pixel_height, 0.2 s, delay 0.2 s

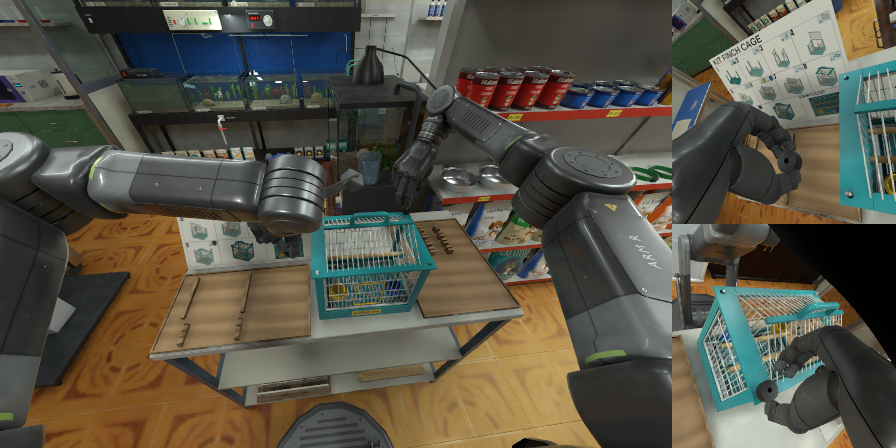R 193 351 472, 0 100 0, -69 0 -72, 34, tips 15 23 125, 23 71 126, 7 72 125, -10 40 66, -21 39 60. L -95 344 298, 0 100 0, 58 0 -81, 18, tips 15 -30 125, 24 -64 125, 7 -64 125, -10 -43 56, -22 -42 51. Base. Head -5 43. Camera 628, 0 68 73, 100 0 0

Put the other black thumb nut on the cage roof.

R409197276500500500499t500500500i500500500m500500500r500500500l500500500 L301249284500465500485t500492498i499503499m500505498r500500500l501501501 B500500500 E500499
